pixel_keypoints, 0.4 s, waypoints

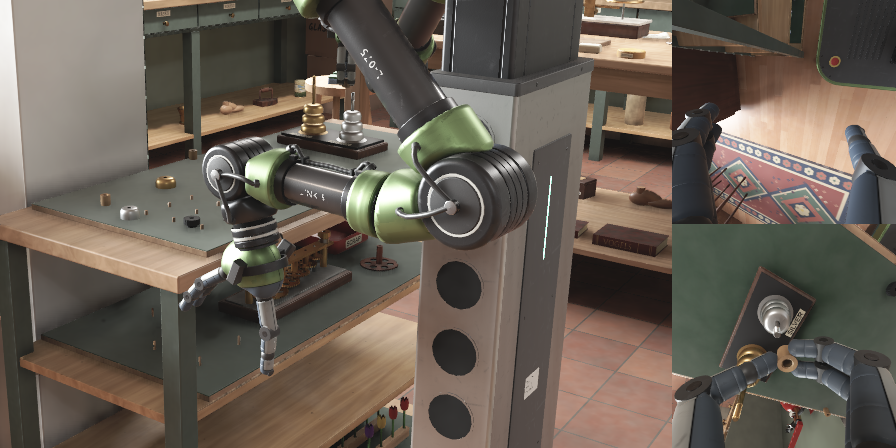R 23 -306 2228, -3 97 23, -6 23 -97, 9, tips 0 -13 129, 12 13 131, -12 13 131. L -146 146 1382, -34 80 50, 73 56 -39, 126, tips 0 75 145, 12 -74 147, -12 -74 147. Base. Camera 565, 3 -95 -31

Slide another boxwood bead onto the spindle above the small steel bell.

R517209503517291501516292505t500502498i500498499m500497498 L419556500431707500357611500 B500500500
